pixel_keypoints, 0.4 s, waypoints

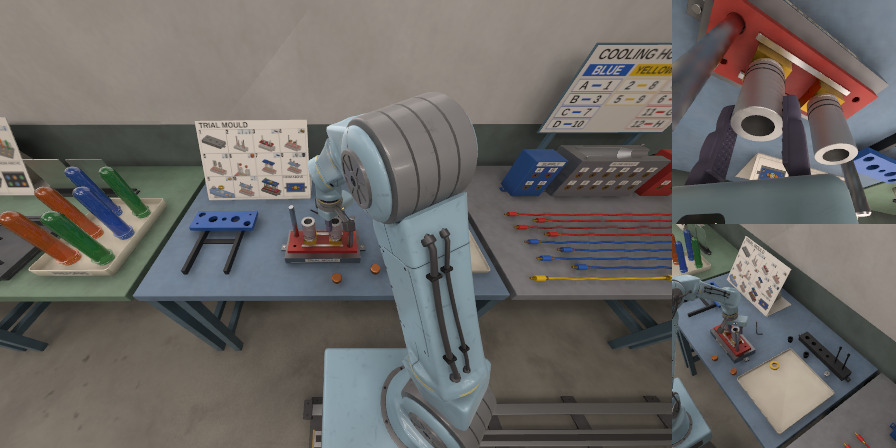R -16 8 664, 1 68 73, -70 52 -48, 39. Base. Head 0 47. Camera 617, 0 -68 -73

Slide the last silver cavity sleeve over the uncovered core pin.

R492456500502493505484512494 E499500
